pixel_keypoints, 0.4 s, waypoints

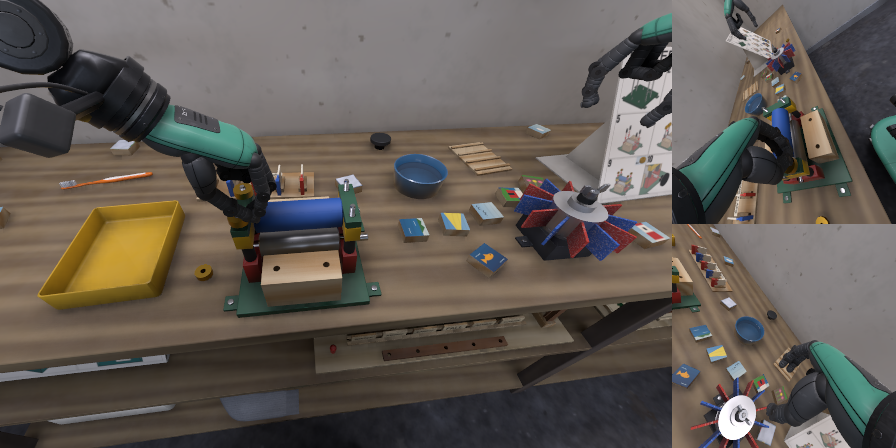R 397 -164 385, -2 70 71, -53 -62 59, 57, tips 15 11 125, 24 82 126, 6 83 126, -10 40 66, -21 40 59. L -121 -15 352, -2 70 72, -93 25 -28, 0, tips 24 -53 116, 24 -61 125, 6 -61 124, -10 -43 56, -22 -41 51. Base. Head -7 36. Camera 394, 2 -70 -71

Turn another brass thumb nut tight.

R859156500816339496750307503t500499500m500500500r500500500l500500500 L372342500381486486419473509t490530508i500491501m500490501r500502506l501502505 B500500500 E499500
